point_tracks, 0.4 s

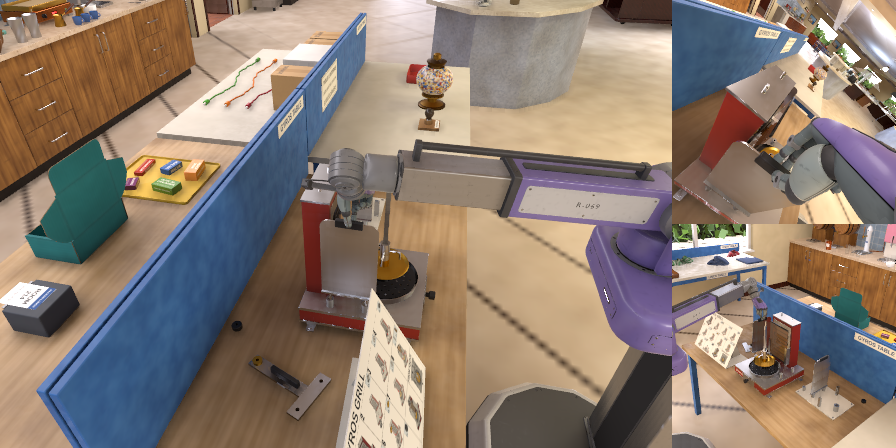R 32 -9 1114, 1 81 58, 22 -57 79, 7, tips 15 38 122, 24 60 122, 6 59 123, -8 29 64, -17 31 57. Base. Camera 1021, -1 -81 -59
0: (348.6, 175.7, 1.043)
1: (347.1, 222.3, 1.103)
2: (349.3, 216.0, 1.124)
3: (0.015, 0.038, 0.122)
4: (0.024, 0.060, 0.122)
5: (0.006, 0.059, 0.123)
6: (-0.008, 0.029, 0.064)
7: (-0.017, 0.031, 0.057)
base: (0.000, 0.000, 0.000)

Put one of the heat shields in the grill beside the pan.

0: (349.4, 174.5, 1.044)
1: (348.1, 220.3, 1.106)
2: (349.8, 215.6, 1.122)
3: (0.017, 0.059, 0.112)
4: (0.022, 0.051, 0.119)
5: (0.005, 0.046, 0.116)
6: (-0.009, 0.029, 0.063)
7: (-0.016, 0.031, 0.057)
